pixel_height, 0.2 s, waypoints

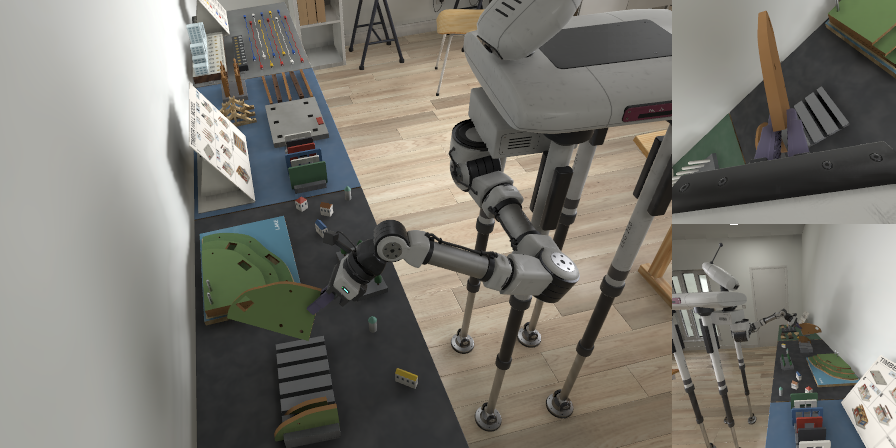R -113 846 665, -73 66 -14, 13 35 93, 9. Base. Camera 1084, -5 68 73, 100 8 0

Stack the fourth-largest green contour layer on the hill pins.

R307299247487513509491 B500500500
